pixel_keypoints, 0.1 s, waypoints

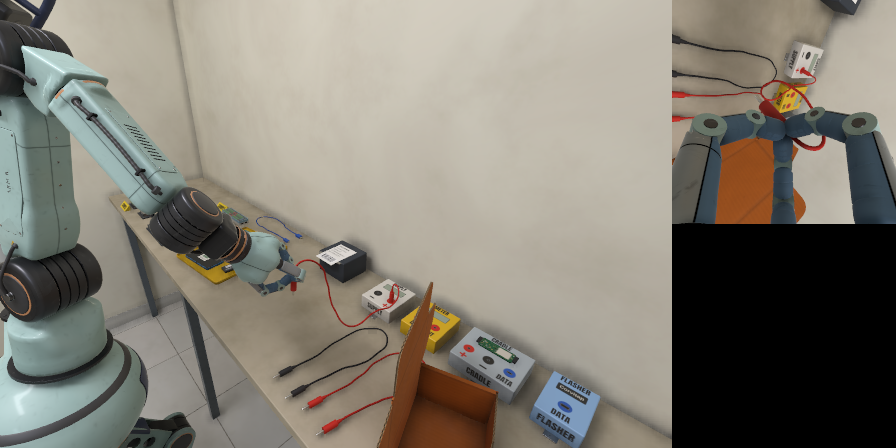R -85 107 657, 52 45 73, 66 -75 -1, 2, tips 0 -7 131, 9 4 132, -9 4 132. Base. Camera 629, 1 -90 -43

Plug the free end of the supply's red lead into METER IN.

R411544472459575472463565470t500501500i494497496m506498496 B500499500
